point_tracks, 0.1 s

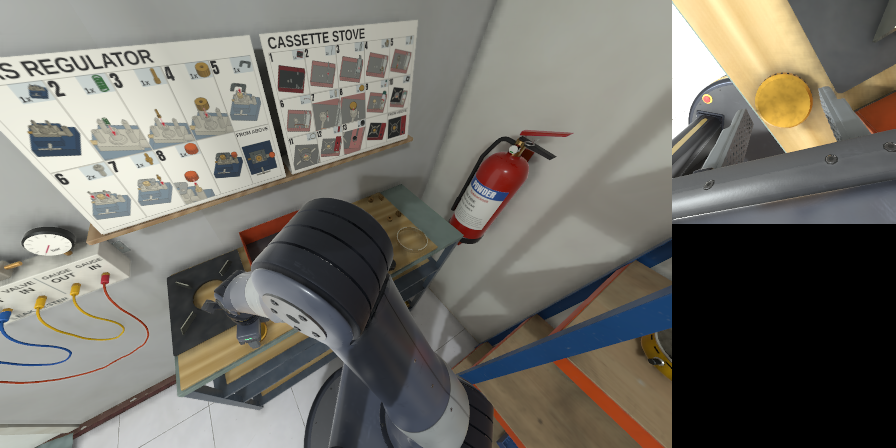R -221 290 616, -10 68 73, -25 -72 64, 69. Base. Camera 1497, 0 -67 -75
0: (246.6, 311.1, 0.529)
1: (254.9, 345.7, 0.588)
2: (254.3, 312.5, 0.645)
base: (0.000, 0.000, 0.000)

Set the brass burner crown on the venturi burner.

0: (247.5, 312.7, 0.537)
1: (255.5, 346.6, 0.596)
2: (254.9, 313.7, 0.653)
